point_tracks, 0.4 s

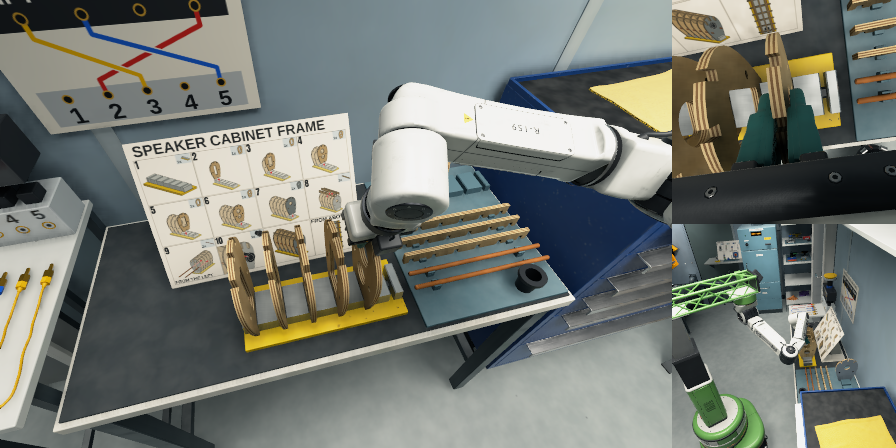R 51 22 543, -10 29 95, 97 -18 16, 13. Base. Head -44 50. Camera 626, 0 -64 -77
0: (383.2, 212.5, 0.429)
1: (356.2, 238.0, 0.540)
2: (375.2, 234.3, 0.546)
base: (0.000, 0.000, 0.000)
head: (-0.768, 0.874)

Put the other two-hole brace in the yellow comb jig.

0: (383.0, 214.7, 0.431)
1: (349.4, 241.0, 0.541)
2: (381.6, 234.7, 0.550)
